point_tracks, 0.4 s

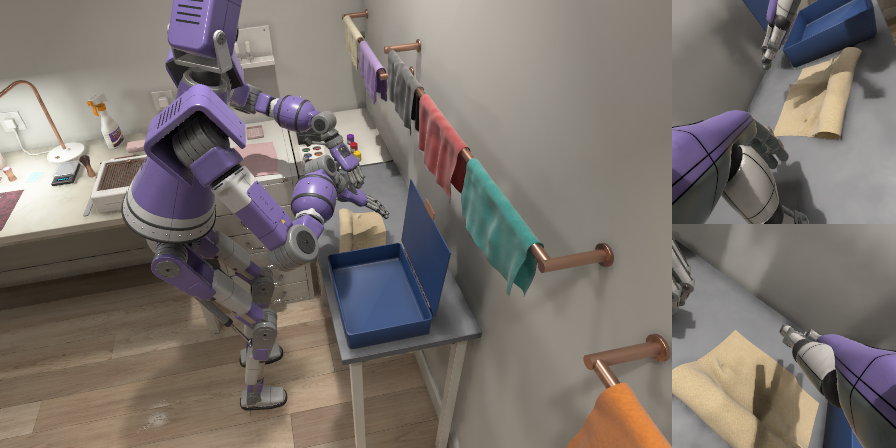R 49 -18 1473, -5 77 64, 99 -7 16, 29, tips 56 104 74, 26 143 96, 5 153 102, -17 145 97. L 35 -138 1654, 6 75 65, -70 -43 57, 59, tips 15 -9 124, 21 -84 125, 4 -84 125, -12 -84 122. Base. Camera 1757, -6 -75 -65
0: (353.8, 185.2, 1.397)
1: (343.1, 217.7, 1.470)
2: (358.9, 216.5, 1.477)
3: (0.056, 0.104, 0.074)
4: (0.026, 0.143, 0.096)
5: (0.005, 0.153, 0.102)
6: (-0.017, 0.145, 0.097)
10: (343.3, 153.7, 1.575)
11: (336.9, 178.8, 1.676)
12: (353.3, 187.7, 1.631)
13: (0.015, -0.009, 0.124)
14: (0.021, -0.084, 0.125)
15: (0.004, -0.084, 0.125)
16: (-0.012, -0.084, 0.122)
base: (0.000, 0.000, 0.000)

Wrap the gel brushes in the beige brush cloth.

0: (336.1, 192.1, 1.410)
1: (334.4, 223.9, 1.489)
2: (349.9, 220.3, 1.490)
3: (0.055, 0.104, 0.074)
10: (343.2, 153.8, 1.575)
11: (336.9, 178.8, 1.676)
12: (353.3, 187.7, 1.631)
